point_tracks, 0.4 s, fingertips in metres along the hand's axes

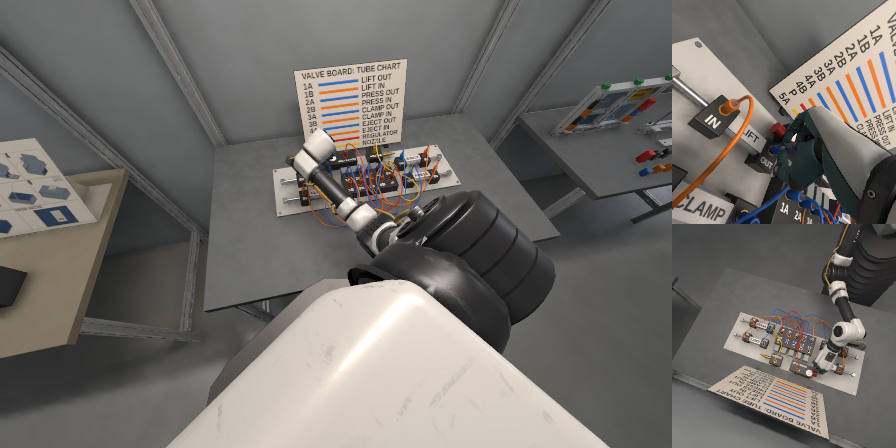R -35 -218 846, 25 43 87, -25 -84 48, 5, tips 17 32 105, 18 61 107, 7 43 73, -10 40 65, -21 39 59. Base. Head -45 60. Camera 695, 0 -50 -87
0: (315.6, 141.6, 0.742)
1: (326.6, 167.6, 0.840)
2: (325.1, 162.9, 0.852)
3 thumb: (0.017, 0.032, 0.105)
4 index: (0.018, 0.061, 0.107)
5 middle: (0.007, 0.043, 0.073)
6 ring: (-0.010, 0.040, 0.065)
7 little: (-0.021, 0.039, 0.059)
base: (0.000, 0.000, 0.000)
head: (-0.784, 1.047)

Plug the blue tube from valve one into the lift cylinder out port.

0: (314.0, 134.3, 0.711)
1: (324.7, 162.8, 0.809)
2: (322.8, 156.5, 0.824)
3 thumb: (0.017, 0.027, 0.107)
4 index: (0.017, 0.064, 0.108)
5 middle: (0.007, 0.043, 0.074)
6 ring: (-0.010, 0.041, 0.066)
7 little: (-0.021, 0.039, 0.060)
